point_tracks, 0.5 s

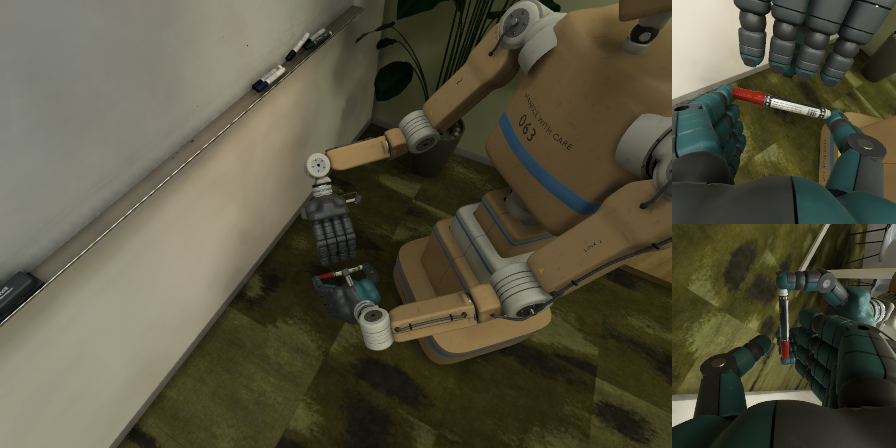R -1 87 1033, 21 97 12, 17 8 -98, 37, tips 0 -33 181, 43 30 183, 14 30 183, -14 30 183, -43 30 183. L 29 174 1035, -25 -26 93, 88 -46 11, 129, tips 0 77 182, 43 -77 184, 14 -77 184, -14 -77 184, -43 -77 184. Camera 1478, 1 -57 -82
0: (326.3, 213.2, 1.019)
1: (333.1, 250.0, 1.061)
2: (336.4, 253.0, 1.005)
3: (0.000, -0.033, 0.181)
4: (0.043, 0.030, 0.183)
5: (0.014, 0.030, 0.183)
6: (-0.014, 0.030, 0.183)
7: (-0.043, 0.030, 0.183)
10: (356.4, 298.4, 0.923)
11: (365.6, 268.6, 1.043)
12: (322.8, 291.6, 1.027)
13: (0.000, 0.077, 0.182)
14: (0.043, -0.077, 0.184)
15: (0.014, -0.077, 0.184)
16: (-0.014, -0.077, 0.184)
17: (-0.043, -0.077, 0.184)

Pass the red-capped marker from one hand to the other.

0: (326.3, 204.3, 0.985)
1: (333.4, 242.7, 1.026)
2: (336.8, 245.4, 0.970)
10: (357.5, 291.9, 0.889)
11: (364.9, 262.9, 1.008)
12: (325.0, 284.3, 0.994)
13: (0.000, 0.055, 0.185)
14: (0.043, -0.068, 0.186)
15: (0.014, -0.068, 0.185)
16: (-0.014, -0.069, 0.186)
17: (-0.043, -0.069, 0.186)
